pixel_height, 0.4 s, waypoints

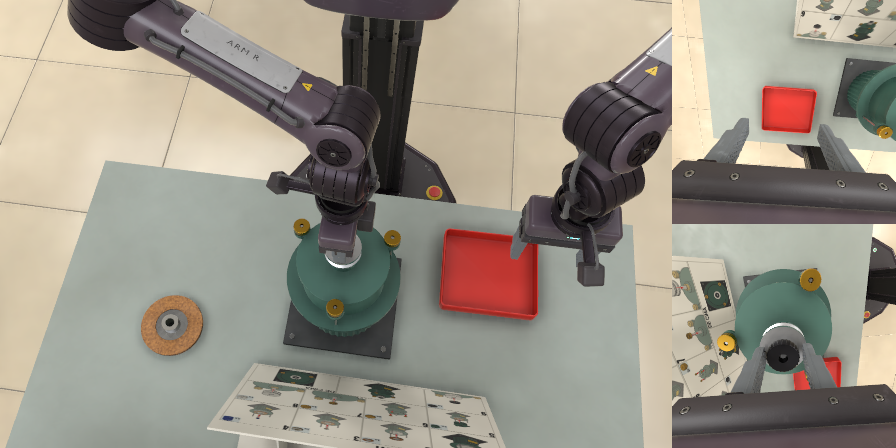R -6 892 392, 0 100 0, 16 0 99, 42. L 280 829 343, 0 100 0, -99 0 15, 79. Base. Camera 1178, -2 90 43, 100 2 0

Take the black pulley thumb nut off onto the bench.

R341240285500521500479 L548253349 B500500500
